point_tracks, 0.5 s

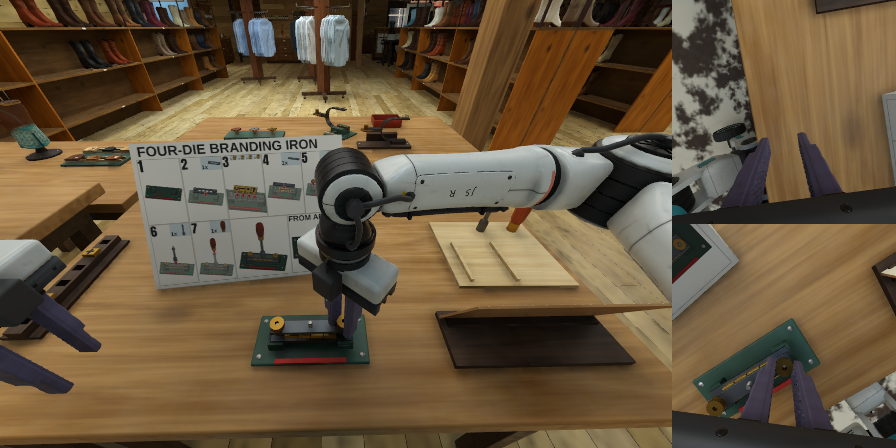R 11 164 404, 0 78 63, 77 40 -50, 21. L -348 184 320, 0 78 63, -2 -63 77, 38. Base. Head -9 39. Camera 443, 0 -78 -63
0: (343.1, 274.9, 0.329)
1: (331.9, 314.2, 0.414)
2: (351.4, 329.2, 0.394)
10: (-11.0, 313.7, 0.245)
11: (87.7, 340.7, 0.343)
12: (51.4, 388.4, 0.298)
base: (0.000, 0.000, 0.000)
head: (-0.155, 0.680)

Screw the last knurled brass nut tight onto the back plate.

0: (343.0, 274.9, 0.329)
1: (331.7, 310.2, 0.420)
2: (351.7, 333.5, 0.388)
10: (-10.5, 313.8, 0.245)
11: (88.0, 340.7, 0.343)
12: (51.7, 388.4, 0.298)
